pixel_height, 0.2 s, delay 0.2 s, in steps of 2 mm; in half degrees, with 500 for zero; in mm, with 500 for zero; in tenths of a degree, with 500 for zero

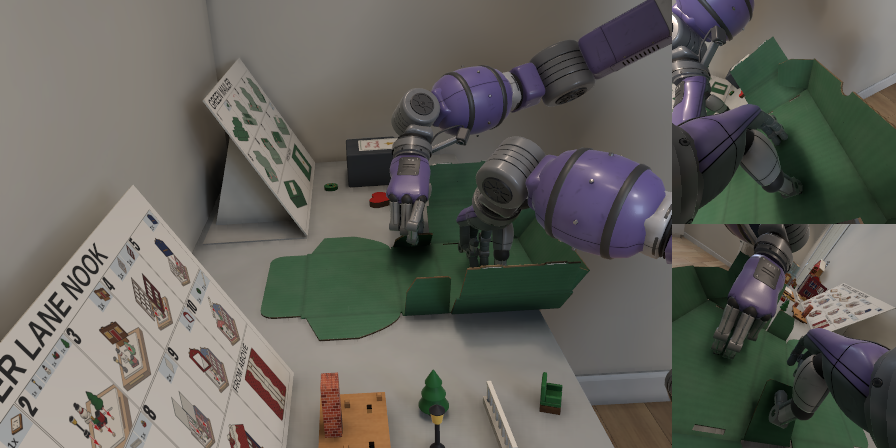R 96 453 939, -4 99 -17, -23 -17 -96, 27, tips 16 18 106, 16 77 107, 6 44 74, -10 40 66. L 197 476 870, -2 100 0, 14 0 -99, 64, tips 15 -5 124, 23 -85 125, 6 -83 125, -10 -40 65. Base. Camera 1273, -3 40 92, 100 7 0

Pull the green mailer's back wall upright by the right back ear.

R407225414508498497501t500499500i500500500m500500500r500500499 L488279391500500499499t500497500i500499500m500498500r500500499 B500500500
